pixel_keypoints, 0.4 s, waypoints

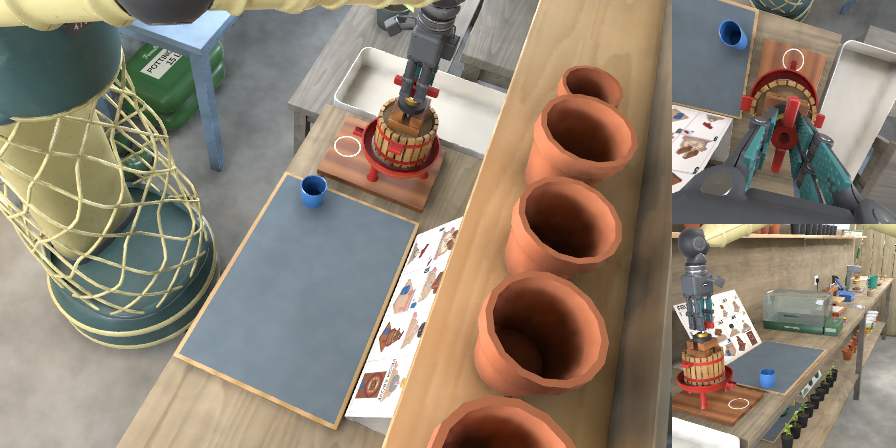R 159 -273 1069, -9 52 85, 43 -75 51, 27. Base. Camera 1010, 8 -53 -84

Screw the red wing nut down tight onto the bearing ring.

R594217501575293510583290492 B500500500
